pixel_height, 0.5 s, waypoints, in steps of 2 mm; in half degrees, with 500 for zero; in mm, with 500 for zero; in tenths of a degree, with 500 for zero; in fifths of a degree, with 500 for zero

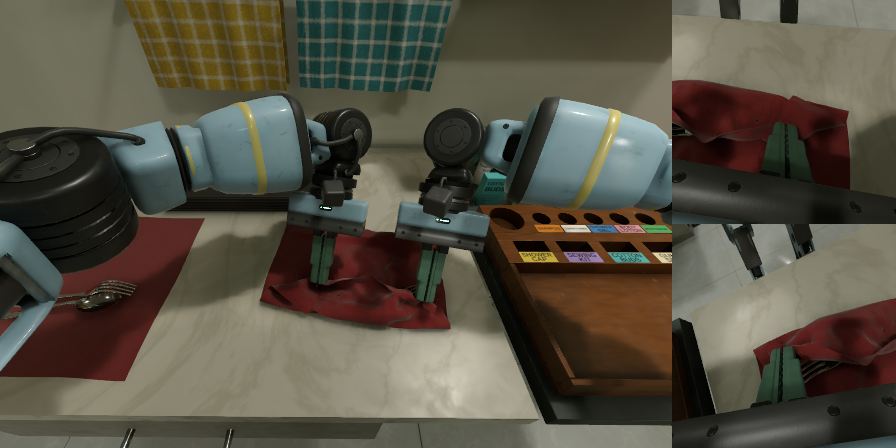R 127 357 222, -13 81 -57, -97 1 24, 2. L -25 369 260, -14 81 -57, -97 0 24, 2. Base. Head 0 45. Camera 1203, 0 71 71, 100 0 0

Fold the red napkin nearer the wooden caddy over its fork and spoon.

R421284420490495502498 L319271415494494502498 B500500500
